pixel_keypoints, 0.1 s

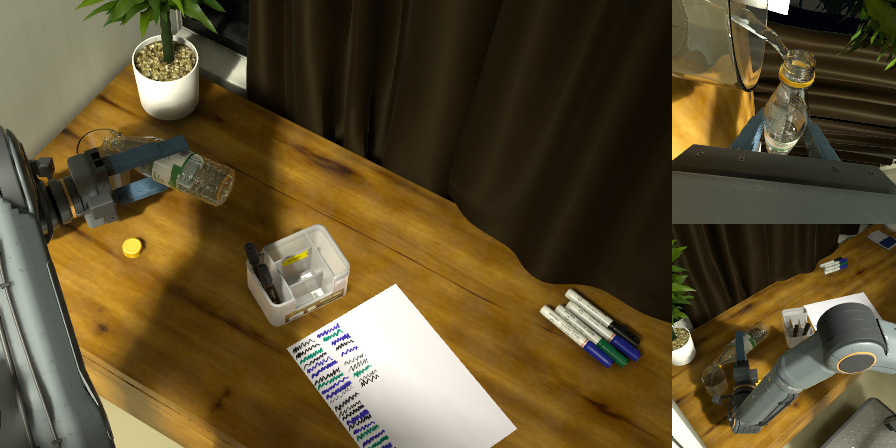R -241 -101 1549, 90 -35 28, 3 -57 -82, 61. Camera 1362, 6 -56 -82

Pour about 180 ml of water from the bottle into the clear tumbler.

R272441499347421496344383504
